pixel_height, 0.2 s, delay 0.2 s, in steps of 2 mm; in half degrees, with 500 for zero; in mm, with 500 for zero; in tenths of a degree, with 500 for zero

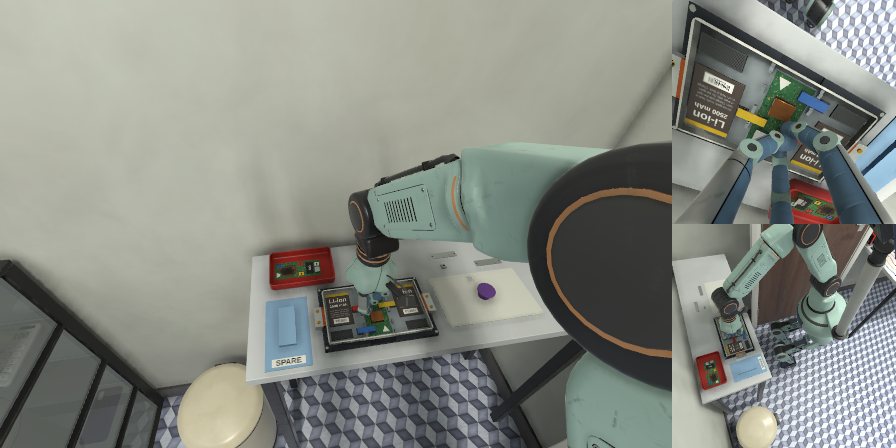R 66 558 356, 1 100 -1, -99 1 -10, 2, tips 0 8 139, 9 -1 147, -9 -1 147. Base. Camera 1390, 0 68 73, 100 0 0

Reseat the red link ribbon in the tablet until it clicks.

R367303414500500500498t500489507i496504499m503505500 B500500500
